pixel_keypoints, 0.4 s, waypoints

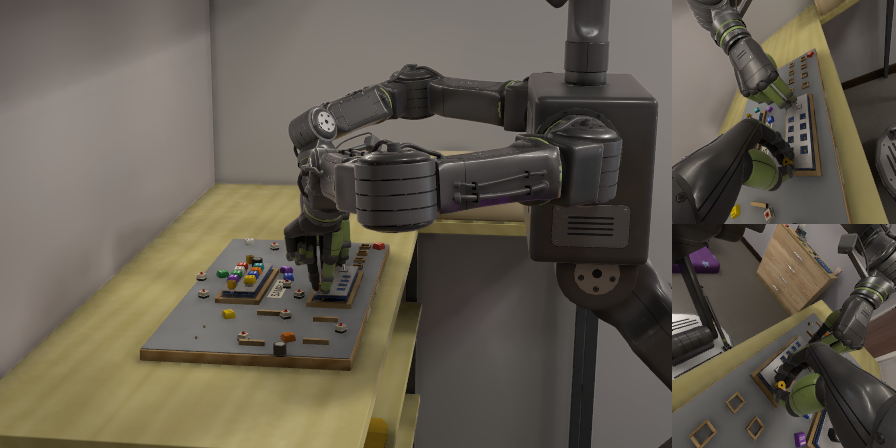R -2 55 1853, 1 96 27, 19 26 -95, 6, tips 15 37 123, 24 58 124, 6 58 124, -10 42 56, -22 42 51. L -19 90 1718, 1 97 25, 30 24 -92, 4, tips 15 -37 124, 24 -57 125, 6 -56 125, -9 -40 60, -21 -40 55. Base. Camera 581, 0 -97 -26

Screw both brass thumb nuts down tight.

R497444501500546498496551502t502509497i499496499m500498500r499501499l501499501 L486474500485589502487583499t501488496i499505498m500506498r499499497l500499497 B500500500
